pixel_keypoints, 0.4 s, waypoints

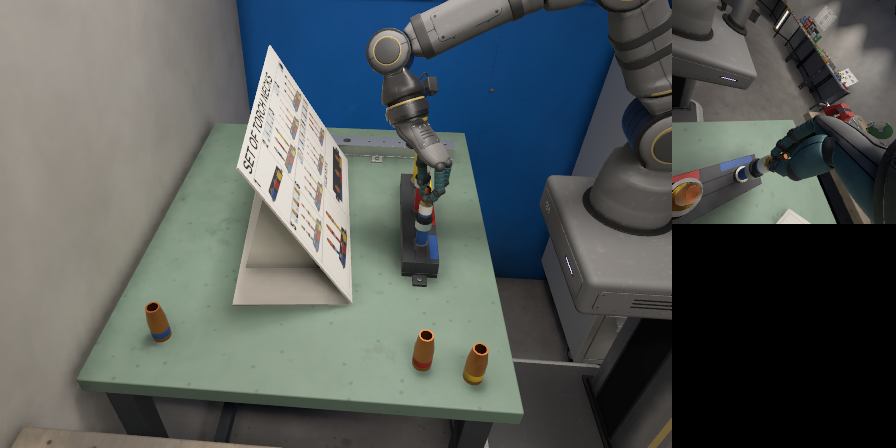R 144 -50 801, 0 76 65, 50 56 -66, 2, tips 13 32 105, 20 46 105, 6 47 106. Base. Camera 627, 0 -77 -64

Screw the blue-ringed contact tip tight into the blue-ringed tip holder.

R601349502593446499588455503t501511496i499495498m499493497 B500500500
